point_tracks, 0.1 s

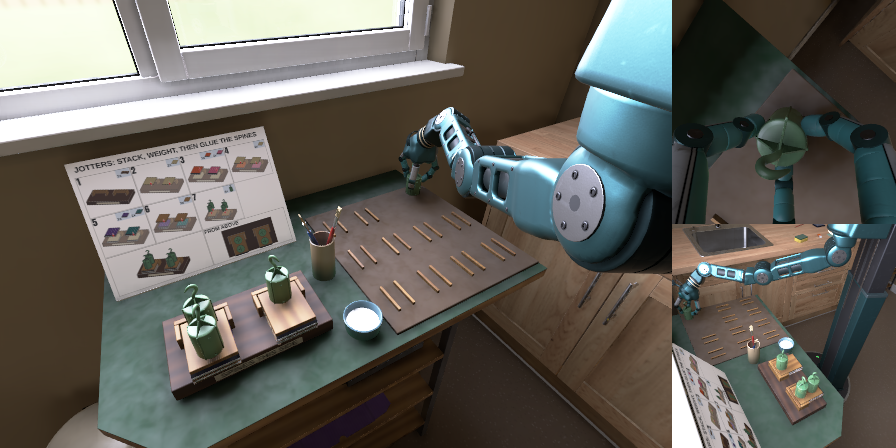R 241 -137 1024, 2 63 77, 62 60 -51, 39, tips 0 -29 152, 23 13 151, -24 14 151. Base. Camera 551, -2 -81 -59
0: (420.6, 146.6, 0.931)
1: (406.5, 173.2, 1.039)
2: (420.7, 183.5, 1.009)
3: (0.000, -0.029, 0.152)
4: (0.023, 0.013, 0.151)
5: (-0.024, 0.014, 0.151)
base: (0.000, 0.000, 0.000)

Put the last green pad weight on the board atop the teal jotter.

0: (421.0, 143.3, 0.925)
1: (408.6, 171.6, 1.030)
2: (419.2, 179.3, 1.008)
3: (0.000, -0.010, 0.144)
4: (0.005, 0.001, 0.142)
5: (-0.003, 0.001, 0.141)
